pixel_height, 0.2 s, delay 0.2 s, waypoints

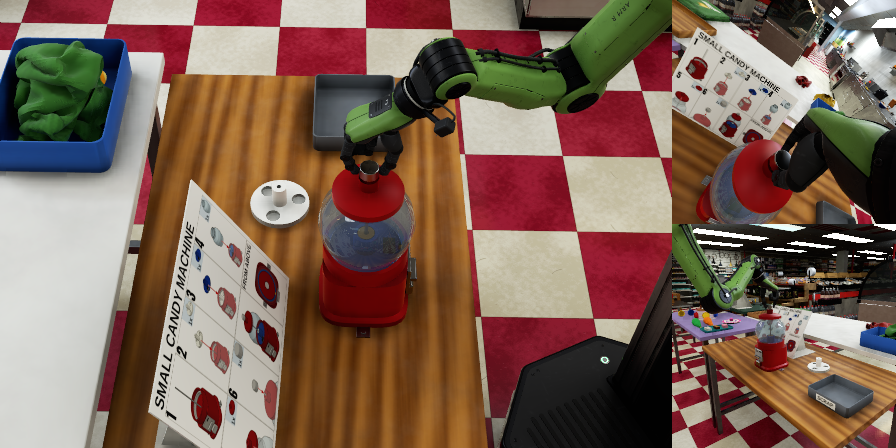R 60 1082 1012, 1 100 0, -100 1 6, 17, tips 14 25 124, 15 68 125, 6 45 71, -10 41 62. Base. Camera 1406, 1 77 64, 100 -1 0

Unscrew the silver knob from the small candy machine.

R368167324500500500484t498518496i504482496m500500500r500500500 B500500500
